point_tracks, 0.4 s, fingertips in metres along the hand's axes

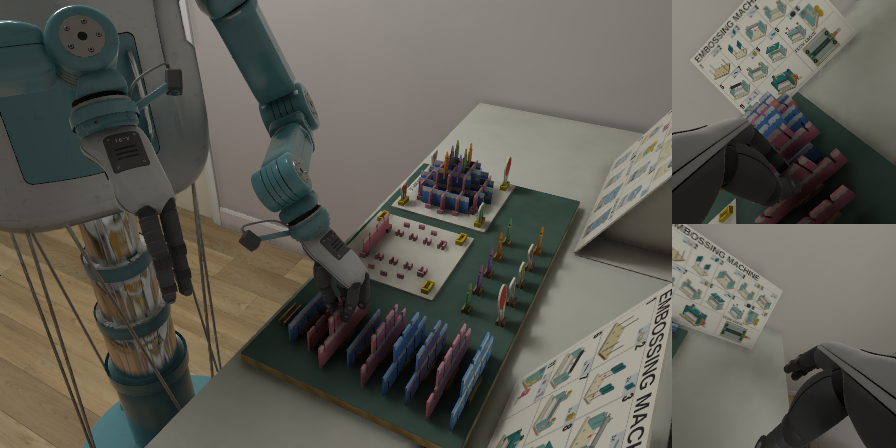R -184 34 634, 3 82 56, 48 49 -73, 96, tips 15 -12 123, 21 106 124, 4 106 125. L 9 137 916, 3 83 56, -86 -27 44, 0, tips 15 -39 124, 17 -53 125, 6 -44 73. Base. Camera 710, -3 -82 -56
0: (138.0, 154.0, 0.566)
1: (148.3, 227.9, 0.676)
2: (177.7, 285.4, 0.592)
3 thumb: (0.015, -0.012, 0.123)
4 index: (0.021, 0.106, 0.124)
5 middle: (0.004, 0.106, 0.125)
10: (339.1, 249.5, 0.849)
11: (335.3, 310.0, 0.921)
12: (346.6, 314.4, 0.912)
13 thumb: (0.015, -0.039, 0.124)
14 index: (0.017, -0.053, 0.125)
15 middle: (0.006, -0.044, 0.073)
base: (0.000, 0.000, 0.000)

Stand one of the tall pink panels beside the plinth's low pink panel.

0: (137.9, 154.0, 0.566)
1: (148.3, 227.8, 0.676)
2: (177.7, 285.3, 0.591)
10: (347.6, 220.5, 0.863)
11: (343.2, 282.6, 0.934)
12: (354.8, 286.6, 0.926)
13 thumb: (0.016, -0.047, 0.121)
14 index: (0.018, -0.045, 0.122)
15 middle: (0.006, -0.044, 0.069)
